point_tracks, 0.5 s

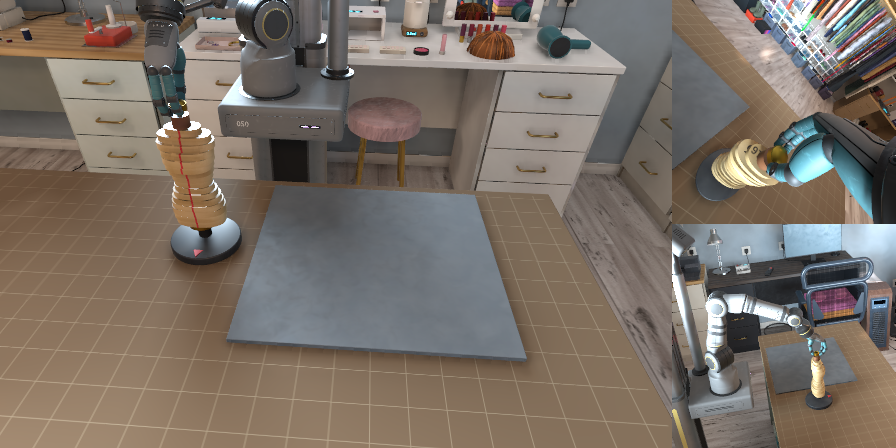R -242 -182 673, 0 72 70, -9 70 -71, 19, tips 12 23 104, 20 55 105, 6 56 105. Base. Camera 549, 1 -79 -62
0: (154.0, 21.8, 0.589)
1: (180.7, 96.8, 0.687)
2: (171.8, 109.9, 0.659)
3: (0.012, 0.023, 0.104)
4: (0.020, 0.055, 0.105)
5: (0.006, 0.056, 0.105)
base: (0.000, 0.000, 0.000)

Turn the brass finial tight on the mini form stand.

0: (148.5, 20.8, 0.592)
1: (183.5, 100.1, 0.679)
2: (169.0, 106.2, 0.667)
3: (0.015, 0.036, 0.100)
4: (0.019, 0.048, 0.103)
5: (0.005, 0.050, 0.103)
